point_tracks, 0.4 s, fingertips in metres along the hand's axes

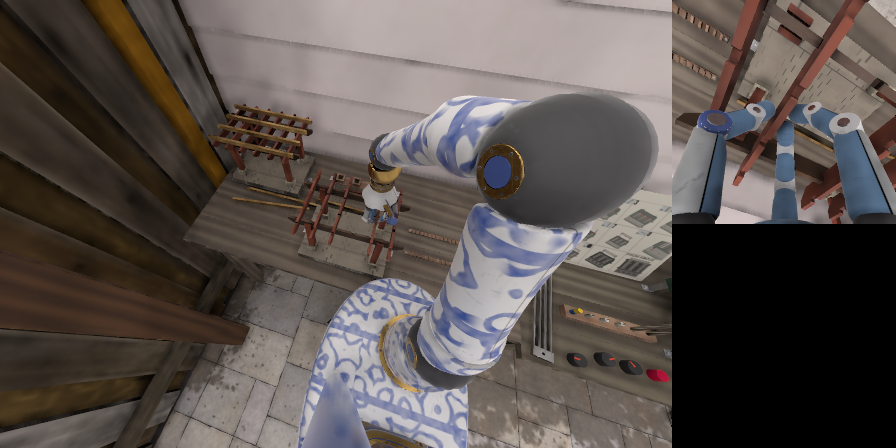R 121 -23 695, 5 51 86, -96 -22 19, 14, tips 0 -19 147, 11 8 146, -10 8 146. Base. Camera 824, 0 -49 -87
0: (379.2, 190.5, 0.592)
1: (380.3, 216.5, 0.692)
2: (369.4, 214.1, 0.698)
3 thumb: (0.000, -0.019, 0.147)
4 index: (0.011, 0.008, 0.146)
5 middle: (-0.010, 0.008, 0.146)
base: (0.000, 0.000, 0.000)

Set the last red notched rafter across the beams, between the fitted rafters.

0: (379.9, 189.3, 0.588)
1: (382.3, 216.0, 0.687)
2: (368.5, 213.0, 0.695)
4 index: (0.016, 0.010, 0.147)
5 middle: (-0.016, 0.010, 0.147)
